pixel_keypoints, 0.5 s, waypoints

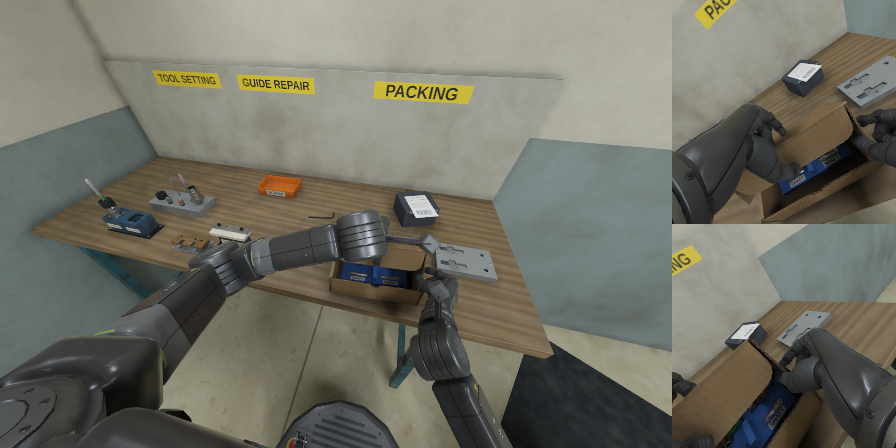R 212 120 562, -27 -29 92, 95 -22 22, 0, tips 15 40 124, 16 56 125, 7 44 66, -10 42 59, -21 41 54. L 107 62 551, 14 63 76, -24 77 -59, 34, tips 16 -11 124, 16 -75 125, 6 -44 69, -10 -41 61, -21 -40 55. Base. Head 14 42. Camera 561, -1 -72 -69

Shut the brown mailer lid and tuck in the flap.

R619612500578571498587567501t502504499i500498499m500500500r500500500l500500499 L542490499541547508543527491t499497500i499502500m500501499r500499499l500500499 B500500500
